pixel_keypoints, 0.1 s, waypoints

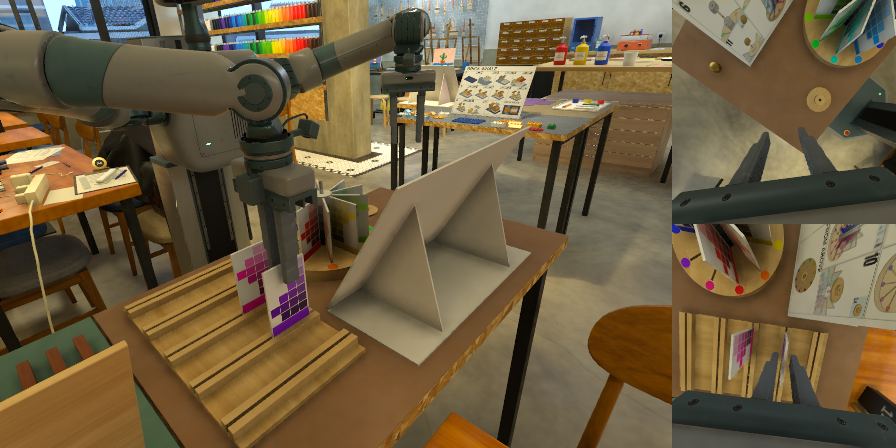R -78 69 579, 6 90 43, 71 27 -66, 21. L 186 -228 1019, 6 90 43, -100 5 2, 52. Base. Camera 431, -6 -90 -43

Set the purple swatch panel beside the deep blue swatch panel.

R437456501443563489452570512 L570300501555372500582369500 B500500500
